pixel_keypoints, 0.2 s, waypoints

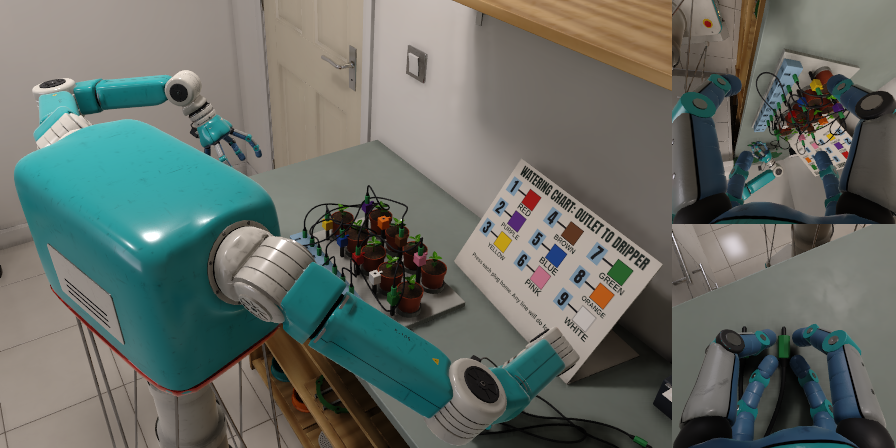R 233 356 1182, -68 61 40, 47 -5 88, 23, tips 0 -19 123, 20 0 123, 0 17 122, -17 0 122. L -234 -142 1496, 52 77 36, 2 -43 90, 99, tips 0 56 123, 56 0 123, 0 -56 123, -56 0 124. Base. Camera 1003, 0 -81 -59

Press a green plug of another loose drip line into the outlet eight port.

R672733501618786504624776499t500505497i492500497m500494498r505500499 L372348500405397502398425498t500500500i500500500m500500500r500500500 B500500500
